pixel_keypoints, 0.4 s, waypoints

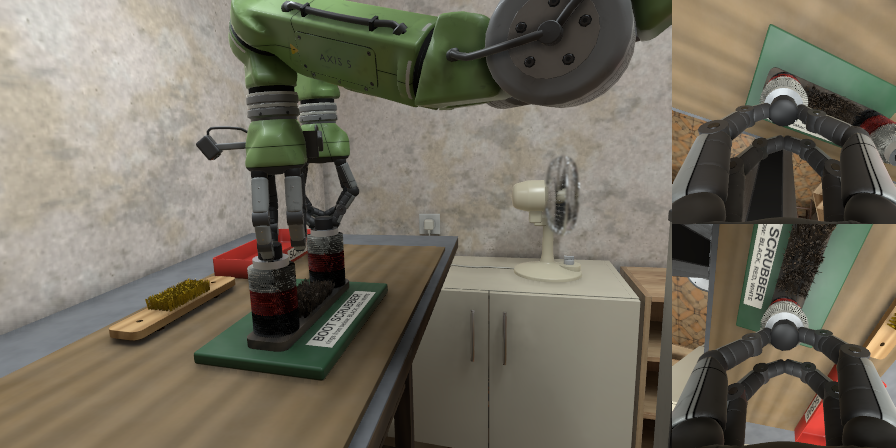R -18 -10 738, 6 98 18, -100 6 1, 21, tips 19 -17 145, 18 19 146, -18 5 140, -18 -4 140. L -62 26 556, 6 98 18, -2 -18 98, 21, tips 18 18 146, 18 -19 146, -18 -5 140, -18 5 140. Base. Camera 267, -6 -98 -18

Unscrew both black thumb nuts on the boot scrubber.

R473375489483487504473491475t499530484i500457474m500473483r500527483 L436379522438523500452527544t501472486i500540477m500523487r500477487 B500500500
